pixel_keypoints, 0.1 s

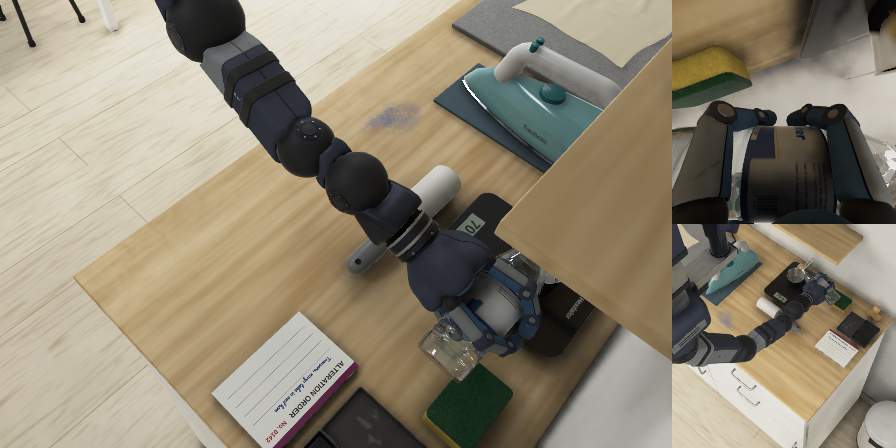R 206 127 620, 73 69 1, 55 -57 -61, 20, tips 0 -22 140, 17 -2 139, -1 13 139, -12 -2 139. Base. Camera 1597, 5 -55 -83

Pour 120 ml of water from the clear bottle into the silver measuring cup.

R603558504669678495685663513t500514494i487503494m504488494r513497493
